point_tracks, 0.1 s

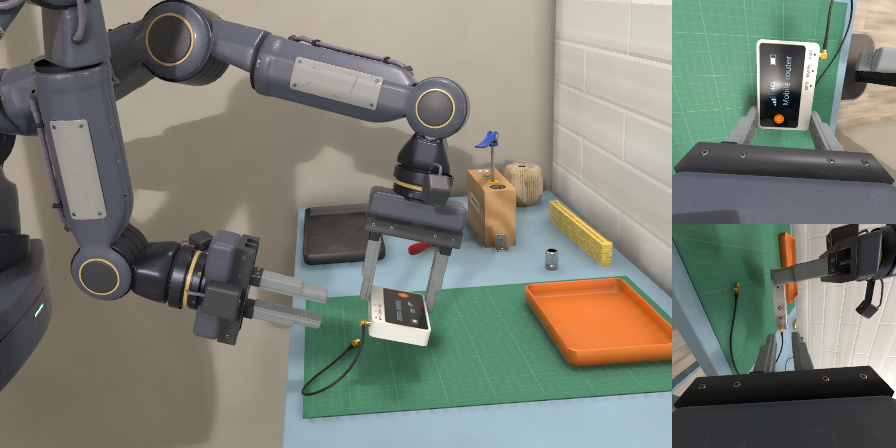R -24 90 811, 97 23 4, 23 -92 -31, 20. L 73 84 884, -19 96 20, -98 -19 0, 65. Camera 1238, -7 -95 -31
0: (204.4, 280.8, 0.807)
1: (308.6, 321.8, 0.817)
2: (316.6, 289.4, 0.805)
10: (418.2, 196.1, 0.860)
11: (361.7, 287.4, 0.884)
12: (431.9, 301.2, 0.884)

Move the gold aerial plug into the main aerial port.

0: (210.2, 283.8, 0.807)
1: (314.3, 324.8, 0.818)
2: (322.4, 292.4, 0.805)
10: (408.8, 193.0, 0.862)
11: (353.7, 283.4, 0.884)
12: (413.0, 297.3, 0.886)
